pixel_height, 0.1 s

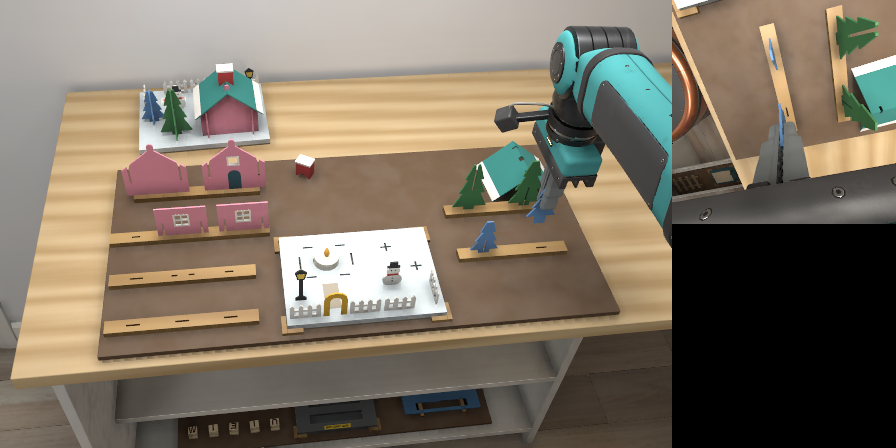R 317 715 724, 0 100 0, -13 0 99, 2. Camera 841, 2 73 68, 100 -3 0

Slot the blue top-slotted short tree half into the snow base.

R514194142500500500498
